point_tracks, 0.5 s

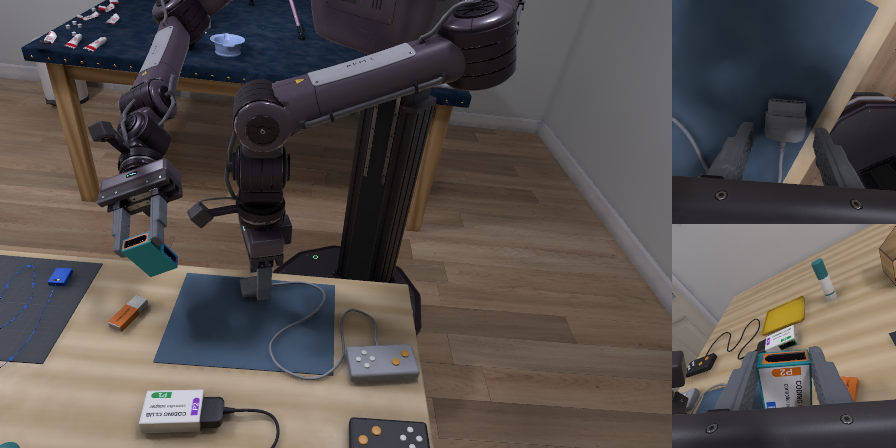R -275 24 661, 20 80 -57, -94 31 10, 44. L -123 88 765, -11 79 60, -31 -60 74, 54. Camera 570, 11 -79 -60
0: (140.8, 176.5, 0.729)
1: (159.0, 233.0, 0.657)
2: (117.4, 247.3, 0.664)
10: (259.6, 217.9, 0.693)
11: (254.6, 262.2, 0.792)
12: (263.3, 293.6, 0.737)

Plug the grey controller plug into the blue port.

0: (140.5, 176.4, 0.729)
1: (155.5, 233.9, 0.658)
2: (120.3, 246.0, 0.663)
10: (259.2, 225.6, 0.701)
11: (256.7, 276.5, 0.786)
12: (260.6, 291.0, 0.760)
